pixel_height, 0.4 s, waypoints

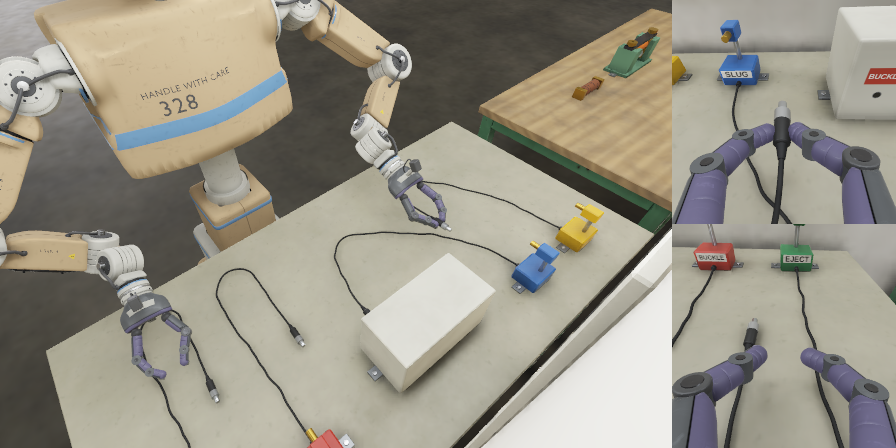R -347 724 286, 51 42 -75, -82 0 -57, 28, tips 0 -22 146, 0 22 146. L 209 683 605, 60 43 -67, -75 0 -67, 8, tips 0 11 146, 0 -14 146. Base. Camera 775, -3 75 66, 100 4 0

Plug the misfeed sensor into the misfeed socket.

R171364051500500500501t500500500i500500501 L393253093501504500492t500484492i500525487 B500500500
